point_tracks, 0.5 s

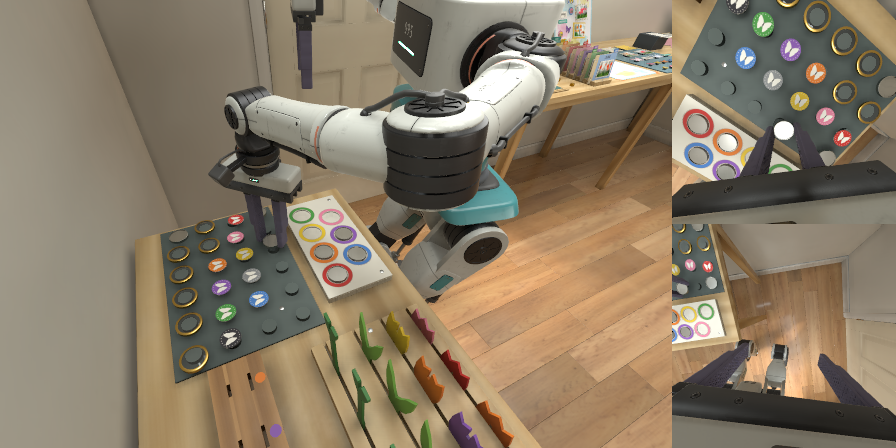R -76 -367 793, -2 75 66, -14 -66 74, 128. L -129 26 653, -2 75 67, -94 -24 24, 36. Base. Camera 1285, 2 -75 -67
0: (301.5, 14.6, 0.713)
1: (306.1, 82.7, 0.738)
2: (301.7, 63.4, 0.847)
10: (262.8, 186.8, 0.573)
11: (258.2, 232.3, 0.660)
12: (283.1, 239.2, 0.647)
base: (0.000, 0.000, 0.000)

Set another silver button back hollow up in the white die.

10: (284.9, 170.7, 0.567)
11: (278.3, 219.0, 0.653)
12: (301.6, 225.2, 0.641)
